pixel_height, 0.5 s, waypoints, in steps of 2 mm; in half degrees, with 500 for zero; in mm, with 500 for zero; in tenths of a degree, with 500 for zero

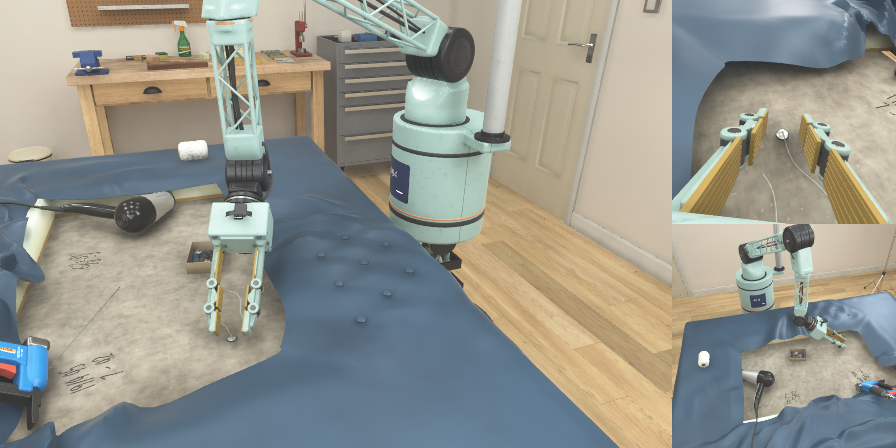R -200 589 790, -1 57 -82, -100 0 2, 47. Base. Camera 1375, 0 44 90, 100 1 0

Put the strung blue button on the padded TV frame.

R230326388501500501490 B500500500
